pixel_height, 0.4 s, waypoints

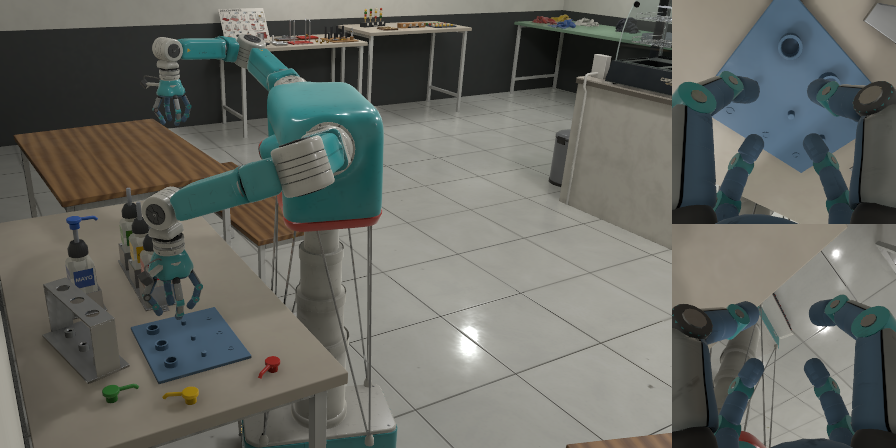R -495 528 2044, 1 100 0, 85 -1 53, 49, tips 0 -31 123, 31 0 123, 0 31 123, -31 0 123. L -311 689 1177, 1 100 -1, -89 0 -46, 48, tips 0 30 123, 31 0 123, 0 -31 123, -30 0 123. Base. Camera 825, 1 39 92, 100 -2 0

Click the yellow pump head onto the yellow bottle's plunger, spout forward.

R172119297500500500499t500500500i500500500m500499500r501500500 L190369064499443501499t500499500i499500500m500501500r500500500
